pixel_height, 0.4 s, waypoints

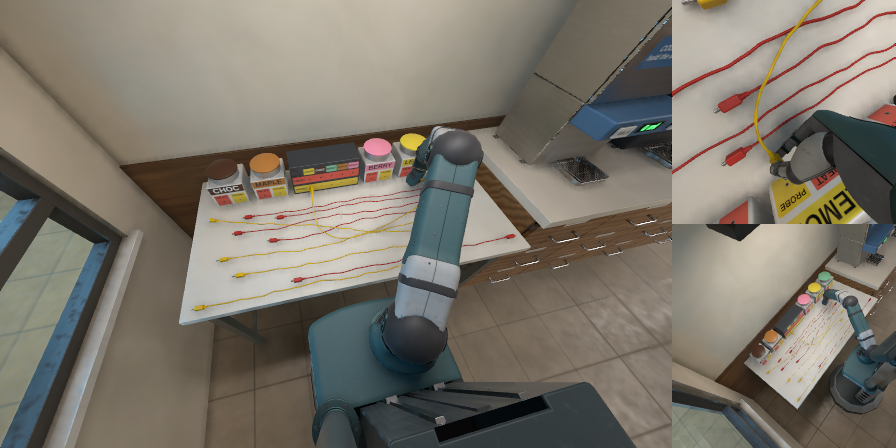R 380 698 734, 62 56 54, -63 77 -7, 1, tips 14 36 125, 17 60 127, 7 45 63. Base. Head -12 55. Camera 733, 0 82 57, 100 0 0

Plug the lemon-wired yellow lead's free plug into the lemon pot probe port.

R420174033505503500499t502515495i502484494m500500500 E501500
